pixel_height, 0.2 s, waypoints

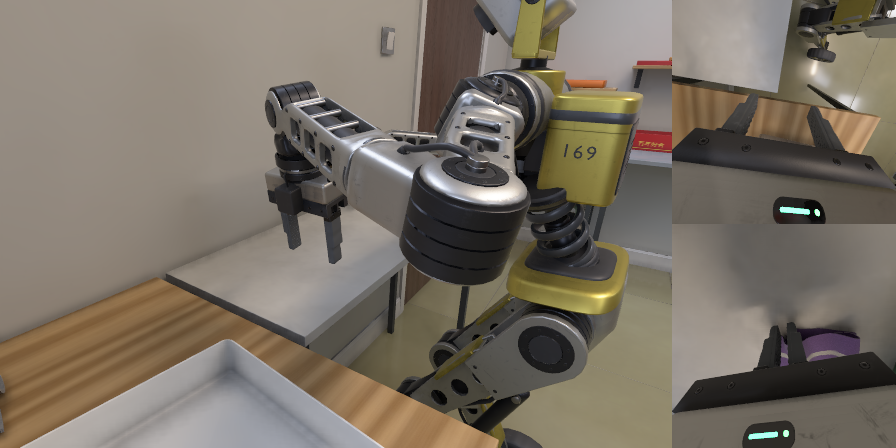R 112 399 1218, -1 100 0, 53 0 85, 10. L -32 254 573, 10 98 14, 79 1 -61, 70. Base. Camera 413, 0 35 94, 100 -1 0

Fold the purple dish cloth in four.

R368207010500490500499 L313246159500500499500 B499500500
